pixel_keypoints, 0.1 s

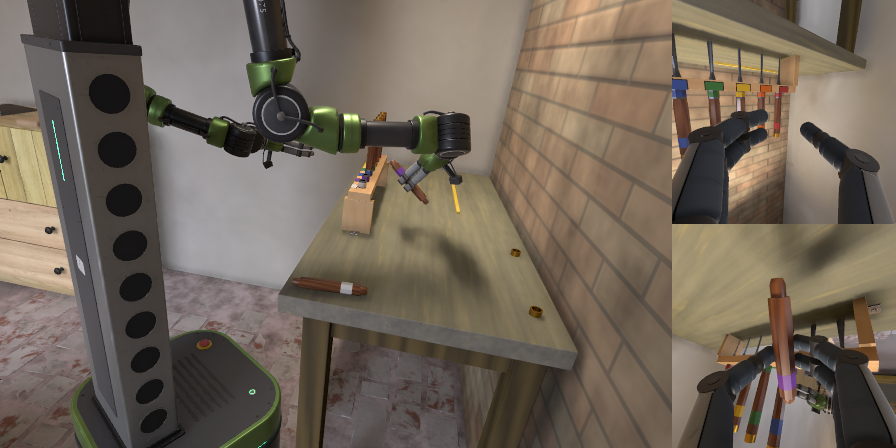R 191 -110 1033, -41 45 80, -67 45 -59, 15, tips 0 -16 144, 12 16 145, -12 16 145. L -89 -238 1244, 89 8 46, -38 -43 82, 35, tips 0 27 146, 12 -26 146, -12 -25 147. Base. Camera 1181, 8 -92 -39

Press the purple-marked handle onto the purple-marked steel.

R593388499565414500559418509t500522490i500480492m500480491 L434374500468380503474389497t500500500i500500500m500500500 B500500500
